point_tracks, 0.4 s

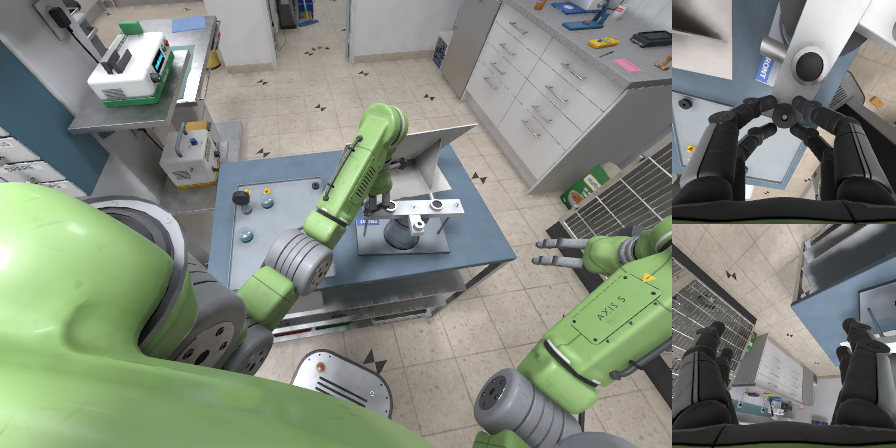R 504 82 524, 30 22 93, -89 -27 36, 126, tips 18 -74 147, 18 74 147, -18 74 147, -18 -74 147. L 94 -55 717, 0 54 84, 40 77 -50, 16, tips 19 16 146, 18 -16 147, -18 -16 146, -18 15 147. Base. Head 23 57. Camera 766, 0 -54 -84
0: (625.6, 257.3, 0.413)
1: (628.1, 275.2, 0.498)
2: (539.5, 251.9, 0.550)
3: (0.018, -0.074, 0.147)
4: (0.018, 0.074, 0.147)
5: (-0.018, 0.074, 0.147)
6: (-0.018, -0.074, 0.147)
10: (374.1, 173.0, 0.616)
11: (371.6, 208.1, 0.708)
12: (365.6, 198.8, 0.726)
13: (0.019, 0.016, 0.146)
14: (0.018, -0.016, 0.147)
15: (-0.018, -0.016, 0.146)
16: (-0.018, 0.015, 0.147)
base: (0.000, 0.000, 0.000)
head: (0.406, 0.998)

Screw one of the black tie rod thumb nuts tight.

0: (625.7, 257.5, 0.413)
1: (628.2, 275.3, 0.498)
2: (539.5, 252.0, 0.550)
10: (374.1, 173.2, 0.617)
11: (370.9, 206.8, 0.712)
12: (366.3, 200.4, 0.724)
13: (0.019, 0.010, 0.145)
14: (0.018, -0.007, 0.145)
15: (-0.018, -0.008, 0.144)
16: (-0.018, 0.007, 0.145)
head: (0.404, 0.998)
